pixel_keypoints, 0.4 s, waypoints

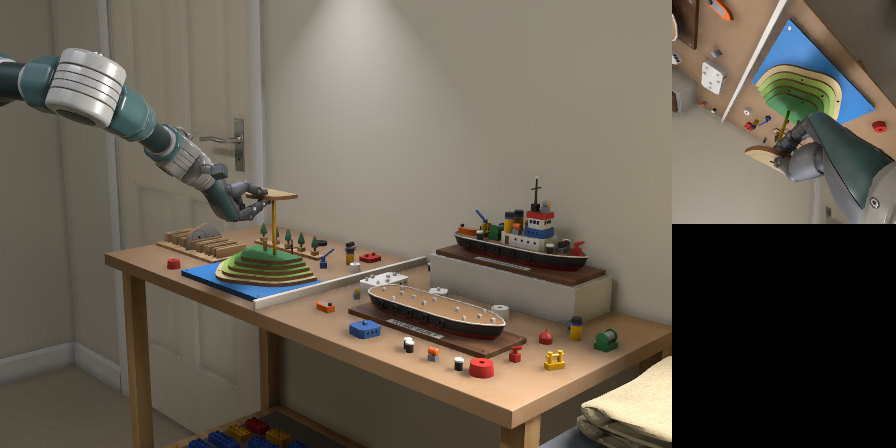R -151 -53 1660, 72 -14 68, -4 97 25, 1, tips 15 37 124, 24 52 126, 6 53 125, -10 42 56, -22 42 51. Base. Camera 1279, 0 -98 -21

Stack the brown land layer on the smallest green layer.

R378480502426466503426476502t509551464i491471484m498477485r500500500l501499501 B500500500
